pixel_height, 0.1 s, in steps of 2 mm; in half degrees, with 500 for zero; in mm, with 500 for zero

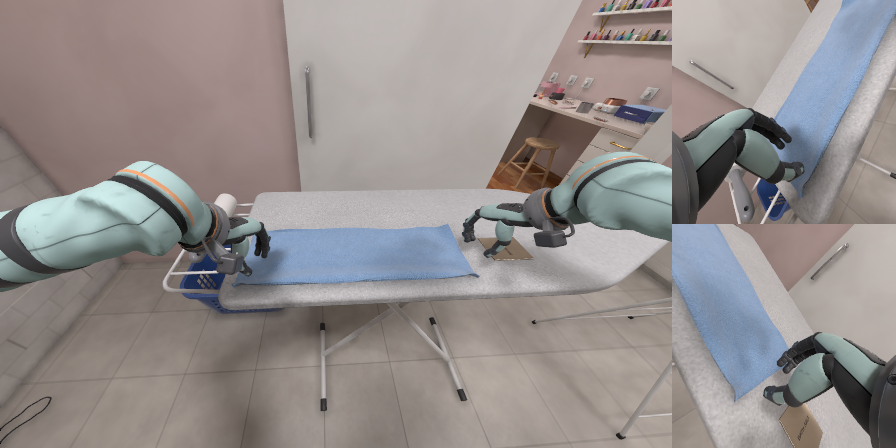R 287 310 313, 0 100 0, -39 0 92, 31, tips 13 17 104, 17 61 105, 4 60 105. L -139 308 263, 0 100 0, -30 0 -95, 30, tips 13 -18 104, 18 -60 105, 3 -61 105. Camera 1247, 1 64 77, 100 -2 0

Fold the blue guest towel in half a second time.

R479237470500484500500t500500500i500500501 L263257472501517500501t500500500i500500500m500500500
